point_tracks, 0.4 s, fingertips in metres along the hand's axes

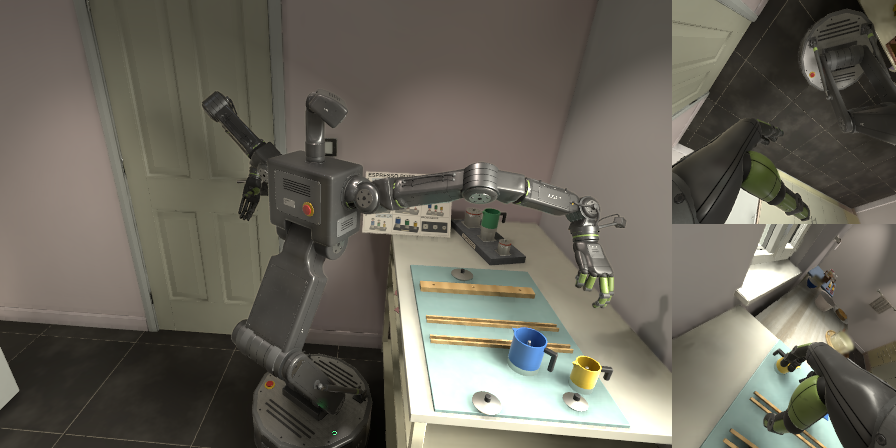R 673 184 1041, -2 90 43, 3 43 -90, 72, tips 15 4 124, 24 90 125, 6 90 125, -10 40 66, -21 39 59. L -367 -67 1605, -27 65 -71, 9 -72 -69, 96, tips 15 12 123, 21 -106 124, 4 -106 125, -13 -107 122, -28 -104 102. Base. Camera 785, 2 -91 -42
0: (602.7, 253.0, 0.989)
1: (578.1, 282.4, 1.082)
2: (599.1, 302.8, 1.000)
3 thumb: (0.015, 0.004, 0.124)
4 index: (0.024, 0.090, 0.125)
5 middle: (0.006, 0.090, 0.125)
6 ring: (-0.010, 0.040, 0.066)
7 little: (-0.021, 0.039, 0.059)
10: (257.4, 189.3, 1.689)
11: (244.3, 195.8, 1.564)
12: (246.4, 216.9, 1.645)
13 thumb: (0.015, 0.012, 0.123)
14 index: (0.021, -0.106, 0.124)
15 middle: (0.004, -0.106, 0.125)
16 ring: (-0.013, -0.107, 0.122)
17 little: (-0.028, -0.104, 0.102)
base: (0.000, 0.000, 0.000)

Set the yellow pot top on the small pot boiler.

0: (601.7, 252.0, 0.989)
1: (577.3, 281.5, 1.082)
2: (598.4, 301.8, 0.999)
10: (256.8, 189.5, 1.691)
11: (243.7, 195.9, 1.565)
12: (245.9, 217.1, 1.646)
base: (-0.062, -0.031, -0.108)
